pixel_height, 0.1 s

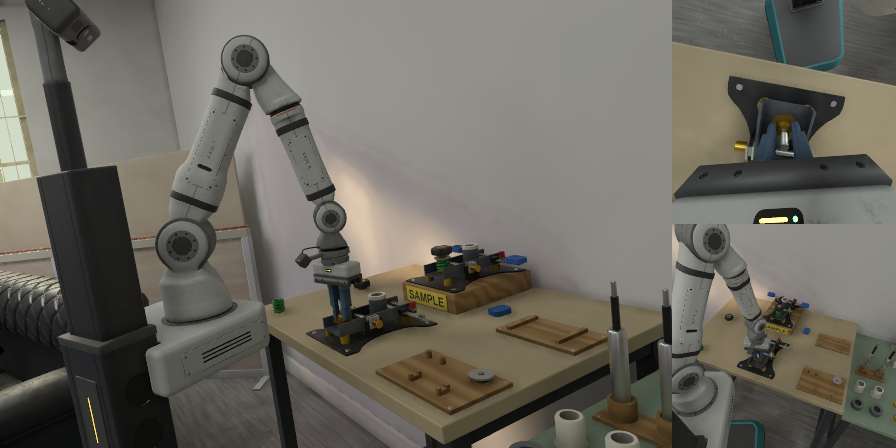R -37 359 1150, -1 100 0, -70 -1 72, 20. Base. Camera 417, -2 13 99, 99 14 0

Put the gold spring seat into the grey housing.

R342319042500500500481 B500500500
